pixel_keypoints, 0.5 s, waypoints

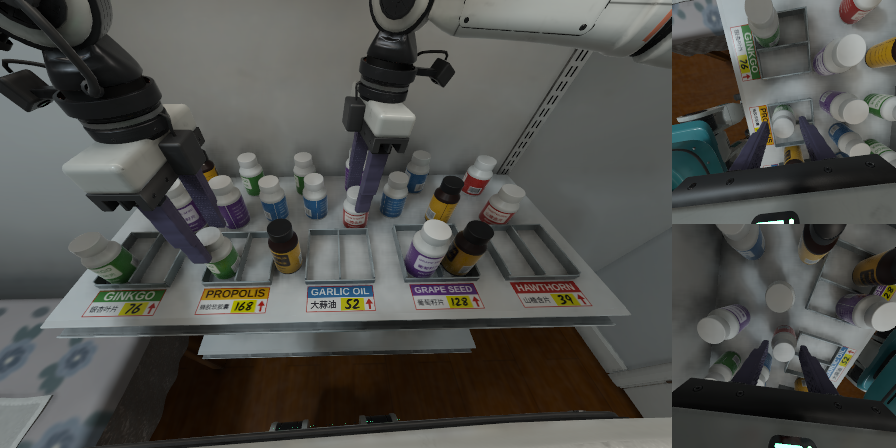R 40 -56 415, -12 68 72, 19 73 -66, 57. L -192 20 336, 0 67 74, -2 -74 67, 56. Base. Head -3 48. Camera 351, 0 -67 -74

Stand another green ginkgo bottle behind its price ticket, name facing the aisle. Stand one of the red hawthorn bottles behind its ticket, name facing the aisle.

R536358500520448458522459545 L327417500375511448369526558 B500500500 E500500
